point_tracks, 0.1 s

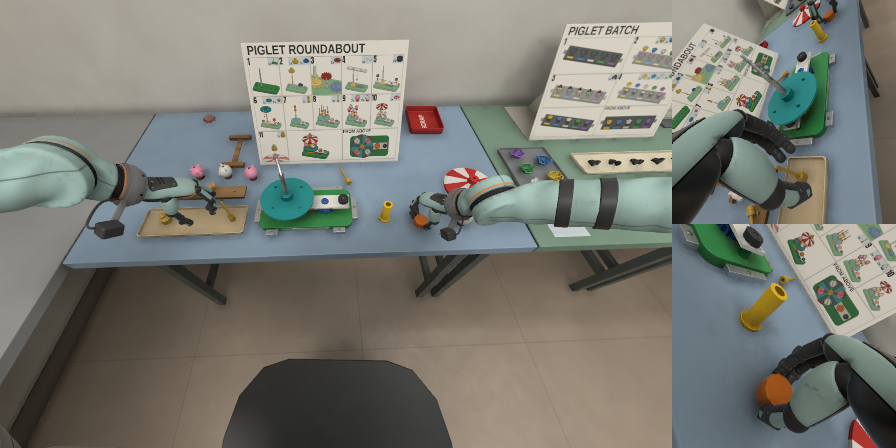R 215 -10 604, 0 55 84, -48 -74 48, 27, tips 13 19 104, 20 59 106, 6 59 105. L -275 -19 482, 0 55 84, -72 58 -38, 32, tips 13 -17 104, 20 -61 106, 5 -61 105. Base. Head 1 46. Camera 518, 0 -54 -84
0: (437.1, 187.3, 0.503)
1: (426.2, 226.2, 0.593)
2: (414.1, 212.5, 0.615)
3: (0.013, 0.019, 0.104)
4: (0.020, 0.059, 0.106)
5: (0.006, 0.059, 0.105)
10: (162.3, 170.0, 0.382)
11: (186.1, 221.1, 0.472)
12: (210.2, 206.4, 0.492)
13: (0.013, -0.017, 0.104)
14: (0.020, -0.061, 0.106)
15: (0.005, -0.061, 0.105)
base: (0.000, 0.000, 0.000)
head: (0.017, 0.803)

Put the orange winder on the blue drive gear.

0: (440.0, 179.8, 0.485)
1: (426.2, 218.8, 0.577)
2: (417.7, 209.4, 0.593)
3: (0.014, 0.032, 0.102)
4: (0.019, 0.051, 0.103)
5: (0.006, 0.052, 0.103)
10: (162.3, 170.0, 0.382)
11: (186.1, 221.1, 0.472)
12: (210.2, 206.3, 0.492)
13: (0.014, -0.017, 0.104)
